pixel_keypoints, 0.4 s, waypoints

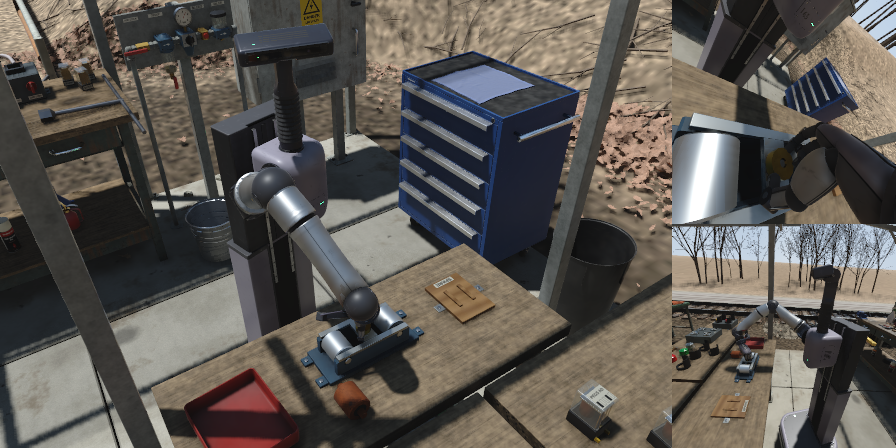R 64 244 1262, 5 81 58, 20 -58 79, 19, tips 14 17 91, 14 60 91, 5 37 56, -8 34 50. Base. Camera 1870, -4 -81 -59

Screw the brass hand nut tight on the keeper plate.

R526598498522657508532653488t500505499i501493498m500500497r500501498
